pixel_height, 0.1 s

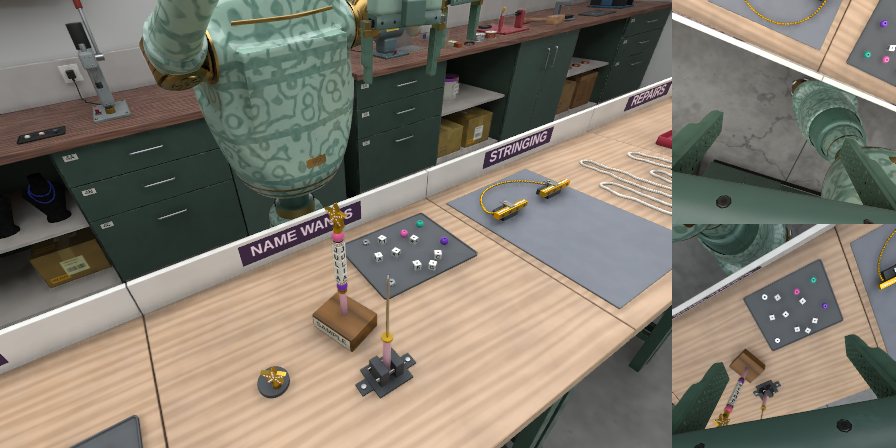R 102 166 677, -3 100 3, 96 2 28, 110. L 277 170 964, 0 100 0, -78 0 -63, 110. Base. Camera 564, -4 59 81, 100 7 0

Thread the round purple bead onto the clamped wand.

R418106337498537502500 L455037395 B500500500
